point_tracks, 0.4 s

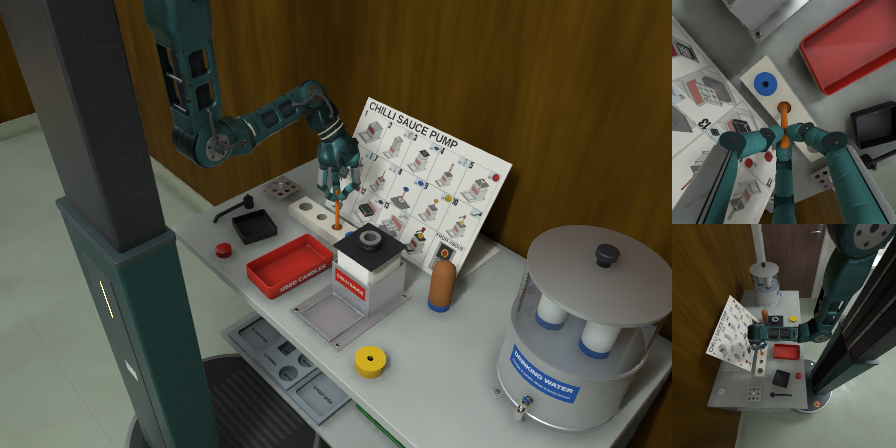R 4 -70 1334, -1 78 63, -93 -24 29, 4, tips 0 -10 152, 10 6 152, -9 5 152. Base. Camera 907, 1 -78 -62
0: (337.1, 148.8, 1.258)
1: (341.4, 194.0, 1.330)
2: (331.9, 191.7, 1.337)
3: (0.000, -0.010, 0.152)
4: (0.010, 0.006, 0.152)
5: (-0.009, 0.005, 0.152)
base: (0.000, 0.000, 0.000)

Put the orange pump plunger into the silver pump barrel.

0: (337.6, 133.5, 1.234)
1: (341.8, 180.4, 1.306)
2: (332.5, 178.2, 1.313)
3: (0.000, 0.005, 0.143)
4: (-0.010, -0.006, 0.139)
5: (0.012, -0.007, 0.138)
